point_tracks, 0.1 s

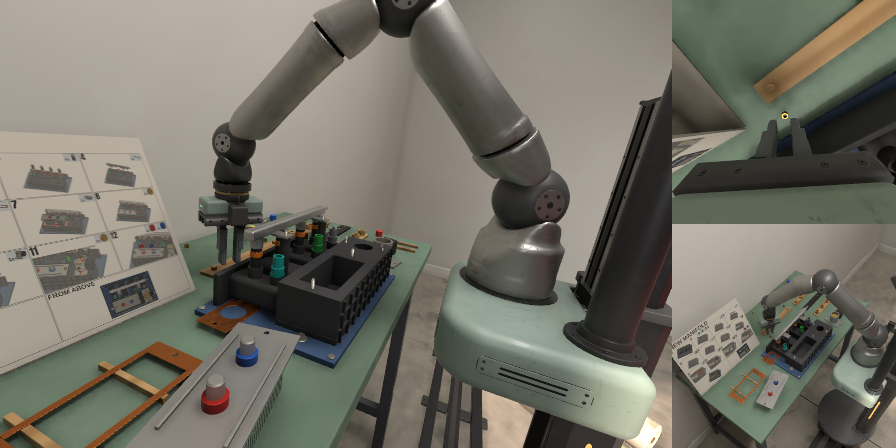R -214 66 663, -12 96 25, 80 -6 60, 18. Base. Camera 311, 12 -96 -26
0: (231.1, 197.3, 0.633)
1: (219.1, 257.0, 0.651)
2: (237.7, 254.8, 0.674)
base: (0.000, 0.000, 0.000)

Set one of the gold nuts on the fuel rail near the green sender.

0: (231.4, 204.0, 0.636)
1: (219.5, 263.1, 0.655)
2: (237.9, 260.7, 0.677)
